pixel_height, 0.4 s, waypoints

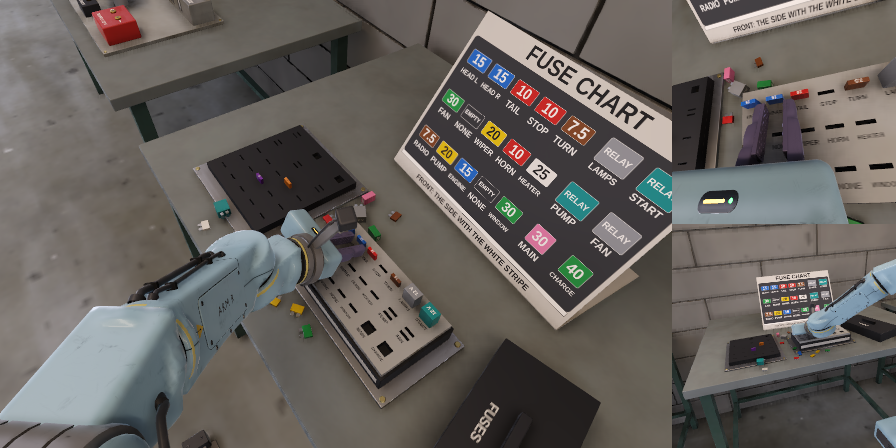R 37 530 383, 74 45 51, 56 3 -83, 18. Base. Camera 585, 1 78 63, 100 -2 0

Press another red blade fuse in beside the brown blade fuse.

R348237085498501504506 B500500500
